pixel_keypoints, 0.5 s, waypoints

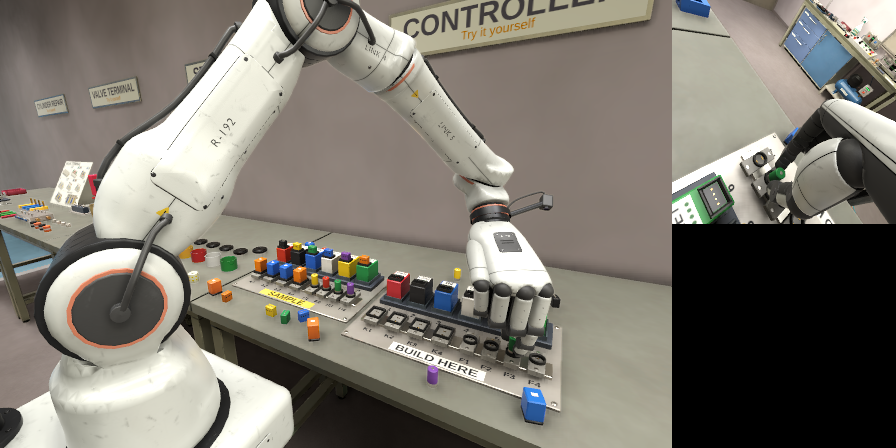R 296 190 551, 6 96 26, -7 27 -96, 7, tips 21 45 177, 23 84 178, 9 64 89, -15 61 80, -31 60 72. Base. Camera 1150, -4 -96 -28

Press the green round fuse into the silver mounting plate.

R682548504668636521682660484t500487500i499517500m499498515r500497508l501496511 B500500500
